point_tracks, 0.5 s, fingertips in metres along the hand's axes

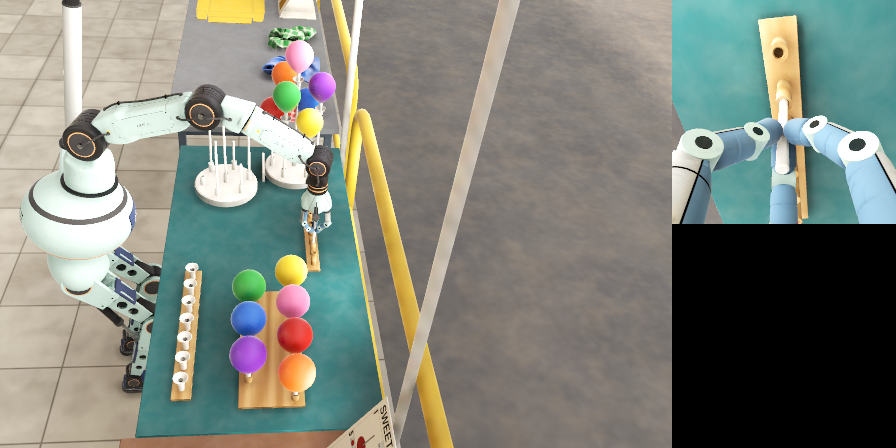R -67 12 2008, -8 76 65, -86 -38 34, 3, tips 0 -10 146, 8 4 146, -8 5 146. Base. Camera 1435, 8 -76 -65
0: (315.8, 196.6, 1.930)
1: (316.5, 228.1, 2.004)
2: (310.3, 225.3, 2.012)
3 thumb: (0.000, -0.010, 0.146)
4 index: (0.008, 0.004, 0.146)
5 middle: (-0.008, 0.005, 0.146)
base: (0.000, 0.000, 0.000)

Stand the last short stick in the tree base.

0: (317.0, 183.6, 1.898)
1: (317.3, 216.0, 1.973)
2: (311.8, 213.5, 1.979)
3 thumb: (0.000, -0.001, 0.141)
4 index: (-0.006, -0.003, 0.138)
5 middle: (0.004, -0.003, 0.138)
